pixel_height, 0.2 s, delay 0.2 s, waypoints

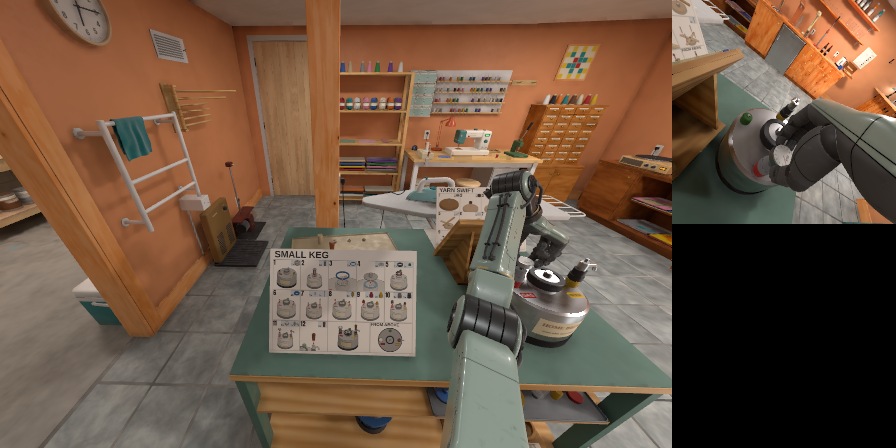R 546 420 523, 3 100 -1, 100 -4 -5, 34, tips 19 27 148, 31 80 150, 8 82 150, -13 52 67. Base. Head 78 30. Camera 660, 0 50 87, 100 0 0

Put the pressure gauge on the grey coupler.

R524260233500500500485t501513497i499494499m500494498r500500500 B500500500 E497501
